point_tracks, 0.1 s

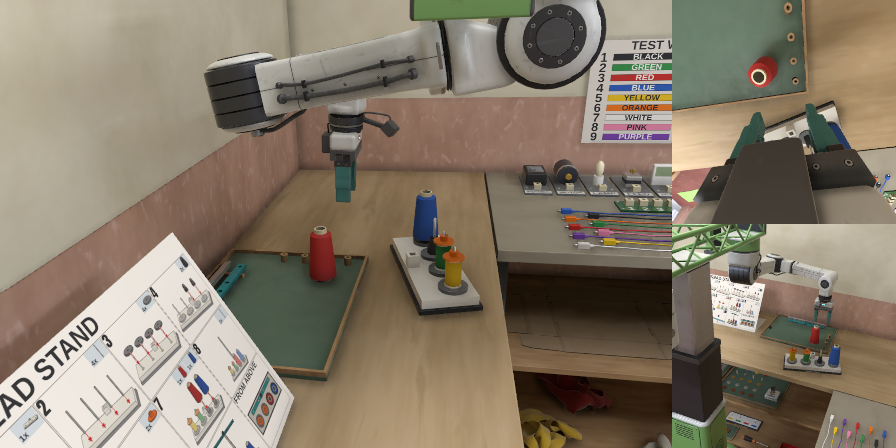R 20 -68 1112, 0 92 39, 17 -38 91, 60. Base. Camera 548, -4 -92 -38
0: (345.4, 129.7, 1.065)
1: (341.9, 195.8, 1.075)
2: (348.1, 182.6, 1.148)
base: (0.000, 0.000, 0.000)

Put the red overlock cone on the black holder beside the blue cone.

0: (326.6, 140.0, 1.058)
1: (324.4, 206.5, 1.067)
2: (331.8, 192.8, 1.140)
